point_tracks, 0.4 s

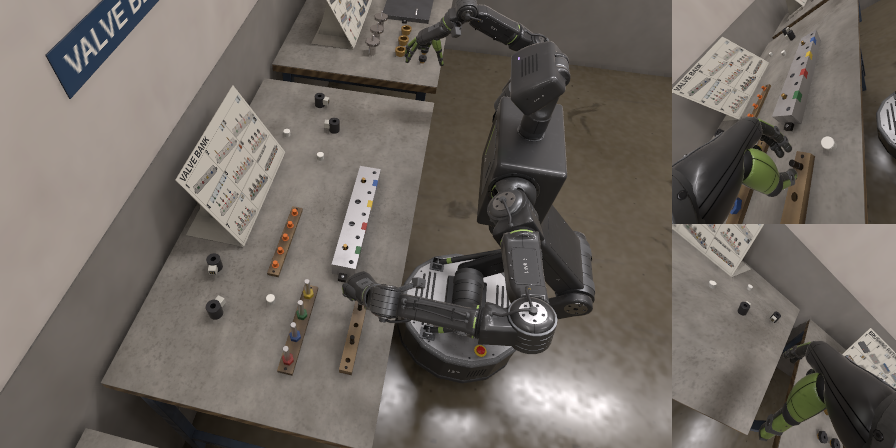R 310 -571 1682, 1 60 80, -97 -18 15, 96, tips 15 -12 123, 23 106 124, 6 106 125, -10 40 66, -21 39 60. L 72 198 1268, -3 57 82, 43 74 -51, 24, tips 15 -27 124, 24 -67 125, 6 -67 126, -10 -40 66, -21 -39 59. Base. Camera 1212, -1 -61 -80
0: (428.4, 27.8, 1.586)
1: (440.3, 61.8, 1.673)
2: (407.1, 57.5, 1.691)
3: (0.015, -0.012, 0.123)
4: (0.023, 0.106, 0.124)
5: (0.006, 0.106, 0.125)
6: (-0.010, 0.040, 0.066)
7: (-0.021, 0.039, 0.060)
10: (366.2, 276.1, 1.170)
11: (366.4, 305.1, 1.257)
12: (358.6, 291.3, 1.279)
13: (0.015, -0.027, 0.124)
14: (0.024, -0.067, 0.125)
15: (0.006, -0.067, 0.126)
16: (-0.010, -0.040, 0.066)
17: (-0.021, -0.039, 0.059)
base: (0.000, 0.000, 0.000)

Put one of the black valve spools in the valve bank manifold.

0: (428.6, 27.8, 1.586)
1: (440.4, 61.8, 1.673)
2: (407.2, 57.5, 1.691)
5: (0.005, 0.106, 0.125)
10: (365.8, 275.3, 1.171)
11: (366.1, 304.4, 1.258)
12: (358.3, 290.7, 1.281)
13: (0.015, -0.028, 0.125)
16: (-0.010, -0.041, 0.066)
